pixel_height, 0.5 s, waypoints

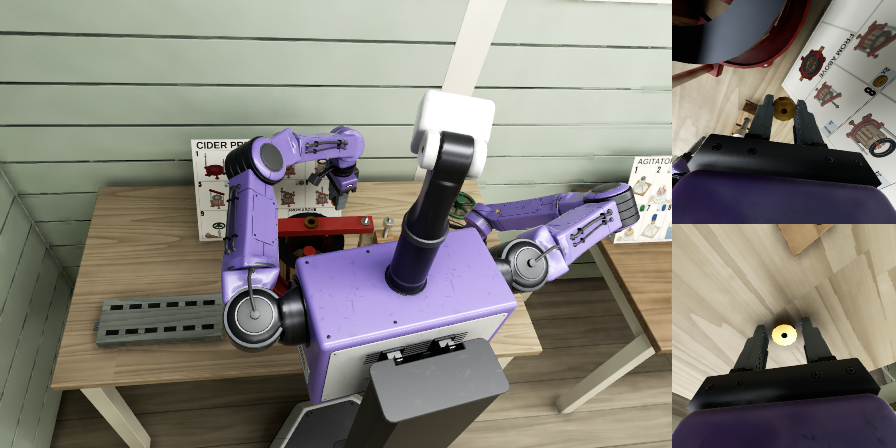R 483 1185 830, 0 100 0, 31 0 95, 48. L 99 1016 902, 0 100 0, -45 0 89, 30. Base. Camera 1198, 7 78 63, 100 -9 0

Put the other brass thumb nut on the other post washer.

R458262014500500500452 L336199182500500500490
